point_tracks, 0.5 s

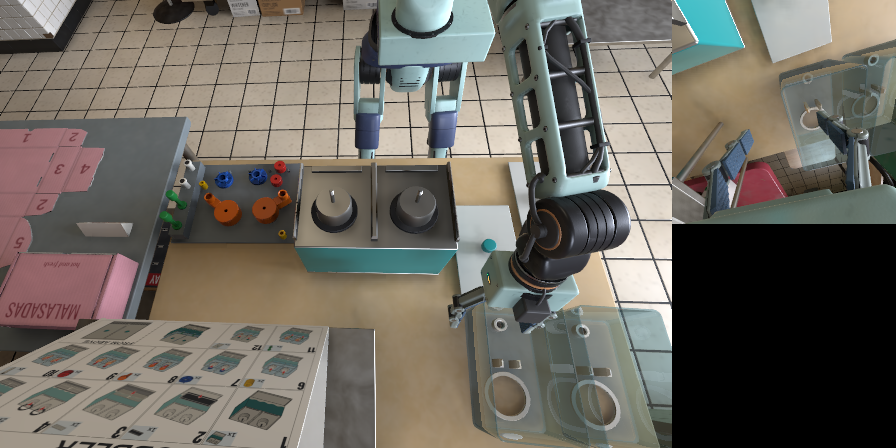R 269 171 561, 6 61 79, 99 5 -11, 108. Base. Camera 780, -7 -41 -91
0: (515.2, 290.2, 0.466)
1: (451.0, 317.8, 0.568)
2: (527.4, 323.6, 0.554)
base: (0.000, 0.000, 0.000)

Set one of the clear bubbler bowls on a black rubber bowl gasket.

0: (517.1, 300.8, 0.461)
1: (452.2, 327.4, 0.562)
2: (529.5, 333.5, 0.548)
